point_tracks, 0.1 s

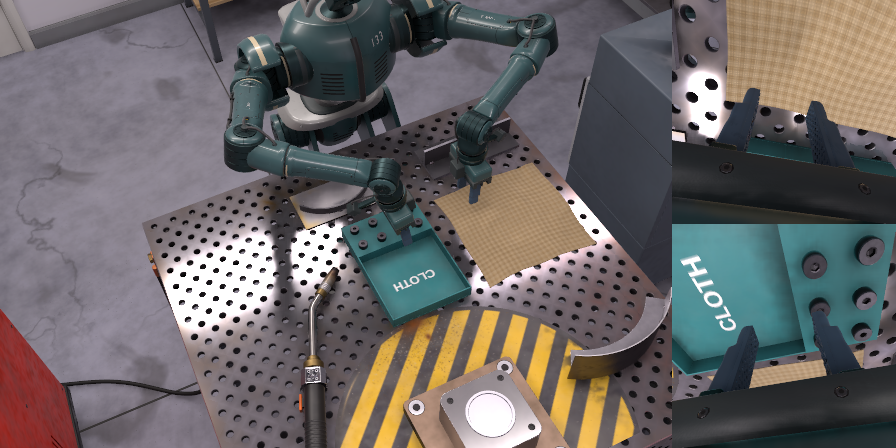R 148 16 1731, 23 54 81, -39 -71 59, 51. L 310 -78 1797, 7 61 79, 40 71 -58, 44. Base. Camera 2322, -8 -61 -79
0: (391.0, 200.0, 1.634)
1: (407.1, 241.1, 1.711)
2: (393.3, 218.8, 1.752)
10: (470.3, 155.0, 1.702)
11: (473.5, 199.2, 1.778)
12: (459.9, 180.7, 1.815)
base: (0.000, 0.000, 0.000)

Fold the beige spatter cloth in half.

0: (412.1, 196.0, 1.641)
1: (429.8, 236.1, 1.717)
2: (415.5, 214.1, 1.759)
10: (494.1, 152.8, 1.701)
11: (496.3, 197.1, 1.776)
12: (482.4, 178.6, 1.814)
